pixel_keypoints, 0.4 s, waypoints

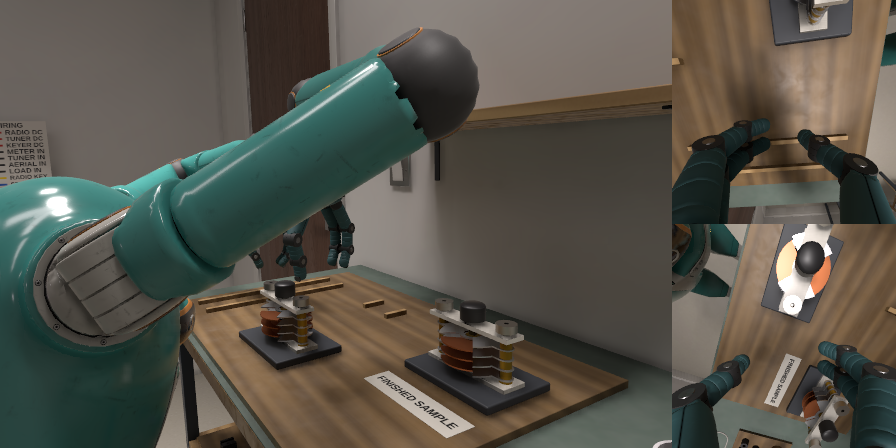R -24 59 731, 4 99 16, 59 -15 80, 75, tips 0 -46 145, 12 45 146, -12 45 147. L -140 77 1031, 4 99 16, -93 9 -36, 29, tips 0 24 146, 12 -23 147, -12 -22 147. Base. Camera 346, -4 -99 -15

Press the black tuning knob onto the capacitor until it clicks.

R485439486466570483508549488t500500500i500500500m500500500 L431468500t500500500i500500501m500500500
